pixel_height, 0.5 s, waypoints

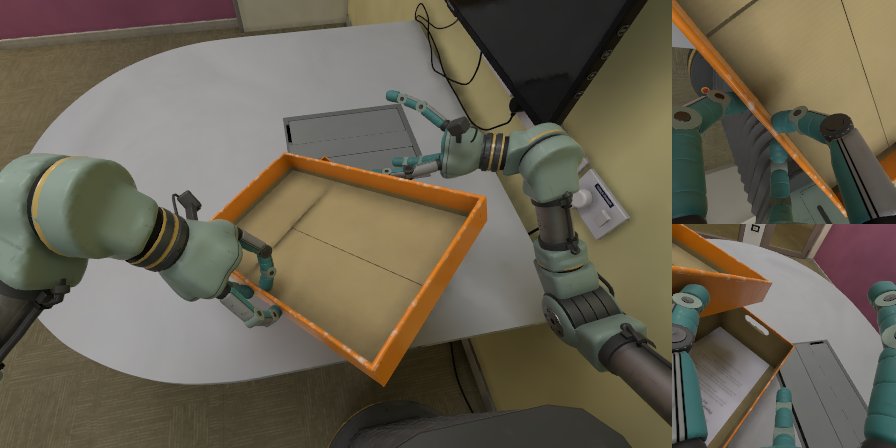R 98 434 420, -91 25 32, 35 9 93, 142, tips 0 -76 149, 71 41 147, -71 41 147. L -90 428 161, 51 86 5, 49 -33 81, 39, tips 0 -4 138, 30 -26 146, -30 -24 146. Camera 761, 0 86 51, 100 0 0

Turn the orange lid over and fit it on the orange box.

R392127370500499500500t500479490i500500500m500500500 L256260386457505453487t500493494i500510500m500508500
